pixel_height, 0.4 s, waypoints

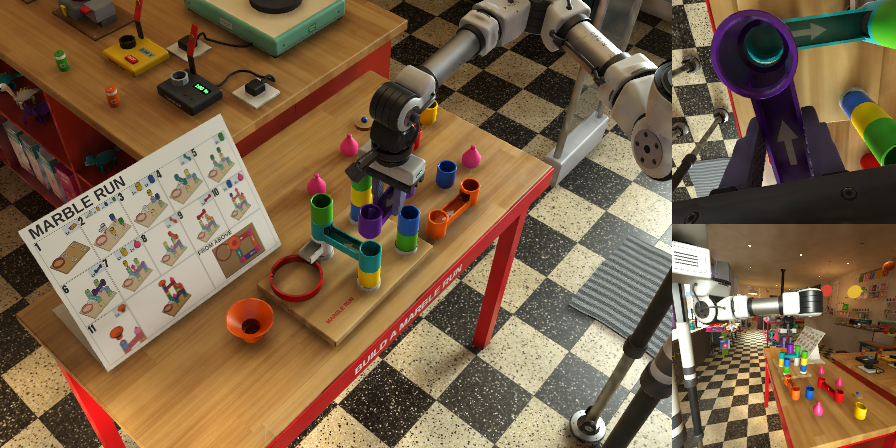R 92 955 905, 0 100 0, -82 0 57, 30. Base. Camera 1145, 0 74 67, 100 0 0

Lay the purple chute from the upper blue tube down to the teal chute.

R391213169500511500470 B500500500
